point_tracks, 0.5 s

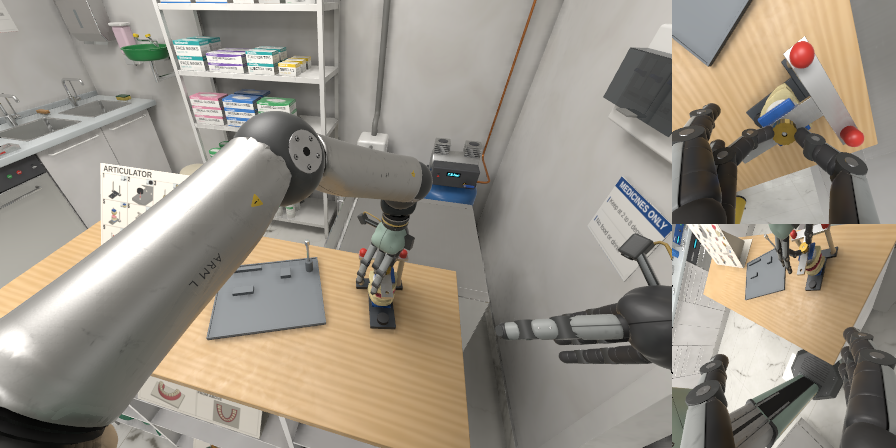R 261 140 364, -57 36 74, 82 26 51, 126, tips 0 -75 145, 23 74 147, 0 74 147, -23 74 147. L 128 110 744, -2 77 64, 69 -45 56, 21, tips 0 21 144, 23 -77 145, 0 -18 146, -23 -78 145. Base. Camera 702, 0 -78 -62
0: (679.6, 324.0, 0.276)
1: (512.2, 329.8, 0.327)
2: (565.9, 337.9, 0.401)
3: (0.000, -0.075, 0.145)
4: (0.023, 0.074, 0.147)
5: (0.000, 0.074, 0.147)
6: (-0.023, 0.074, 0.147)
10: (391.8, 230.7, 0.667)
11: (389.6, 261.6, 0.755)
12: (380.1, 270.1, 0.732)
13: (0.000, 0.021, 0.144)
14: (0.023, -0.077, 0.145)
15: (0.000, -0.018, 0.146)
16: (-0.023, -0.078, 0.145)
base: (0.000, 0.000, 0.000)

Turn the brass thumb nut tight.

0: (679.1, 323.3, 0.277)
1: (512.2, 329.3, 0.328)
2: (565.9, 337.5, 0.402)
10: (392.1, 230.7, 0.667)
11: (388.4, 263.2, 0.751)
12: (382.0, 268.4, 0.737)
13: (0.000, 0.000, 0.135)
14: (0.023, -0.078, 0.145)
15: (0.000, 0.014, 0.130)
